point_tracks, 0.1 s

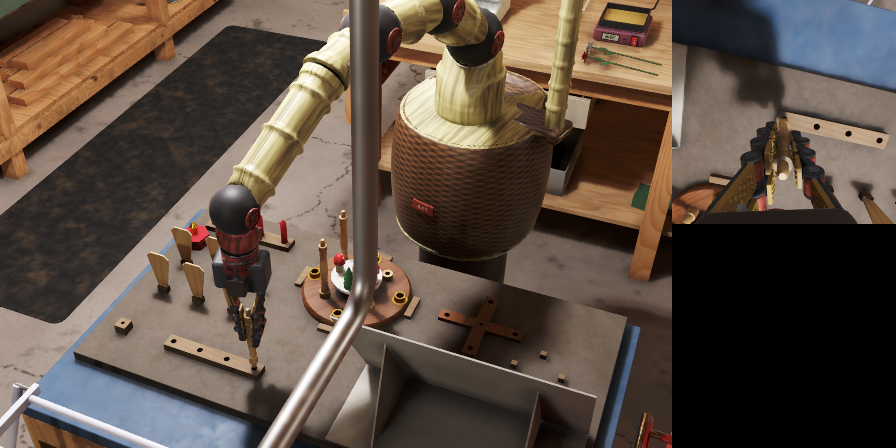R -156 194 1548, 3 78 62, -99 -8 14, 14. Base. Camera 1245, -3 -78 -62
0: (242.8, 281.0, 1.474)
1: (258.1, 330.9, 1.546)
2: (239.8, 329.1, 1.551)
base: (0.000, 0.000, 0.000)

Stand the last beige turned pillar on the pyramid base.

0: (257.1, 265.6, 1.459)
1: (268.2, 316.3, 1.532)
2: (257.2, 315.2, 1.535)
